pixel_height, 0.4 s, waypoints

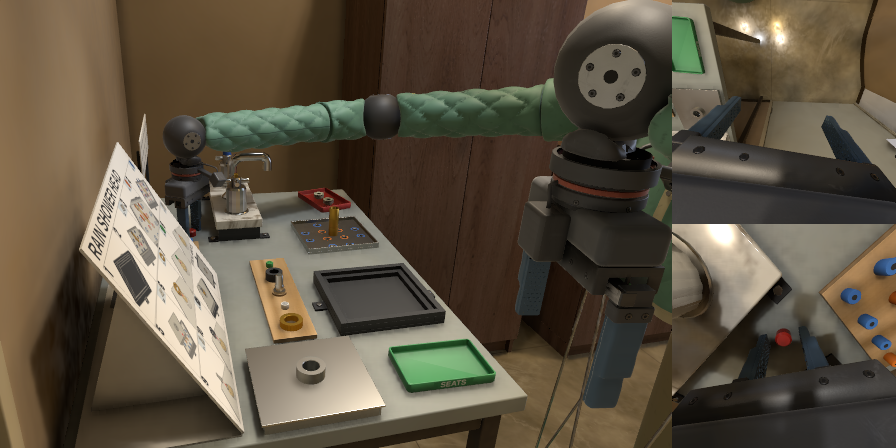R -301 478 1094, 0 100 0, -25 0 -97, 40. L 192 241 361, 0 100 0, 9 0 -100, 110. Base. Camera 493, 2 38 92, 100 -5 0

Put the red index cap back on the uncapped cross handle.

R189228015500500500460 L560340252500500500500 B500500500
